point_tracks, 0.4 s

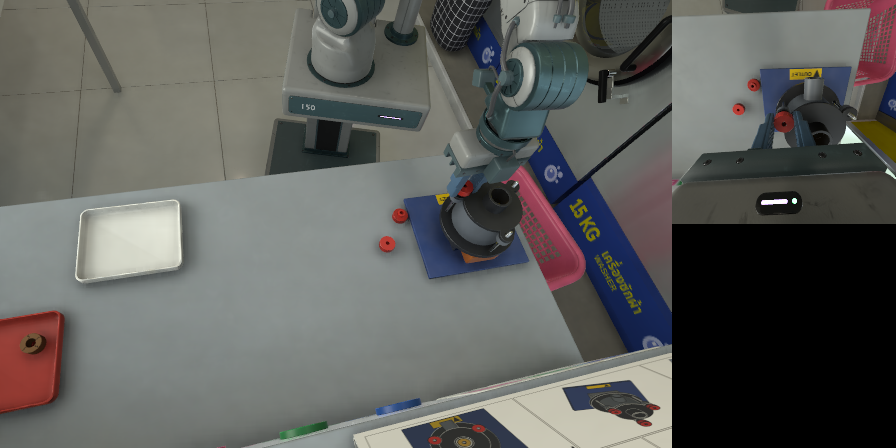R 206 -61 632, -10 46 88, 96 -19 21, 26. Camera 1463, 11 -46 -88
0: (497.5, 136.7, 0.526)
1: (450.0, 187.8, 0.627)
2: (475.7, 182.7, 0.637)

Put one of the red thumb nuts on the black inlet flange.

0: (496.7, 137.4, 0.527)
1: (456.3, 185.9, 0.632)
2: (467.7, 184.6, 0.635)
